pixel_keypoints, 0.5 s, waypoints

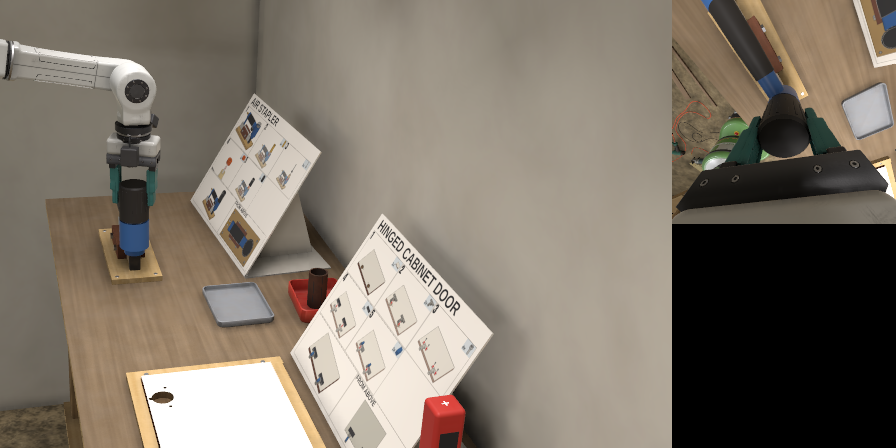R -396 -53 1931, -7 92 39, 100 8 1, 58. Base. Camera 909, 7 -92 -39

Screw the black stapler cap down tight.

R298371500276457497321459502 B500500500
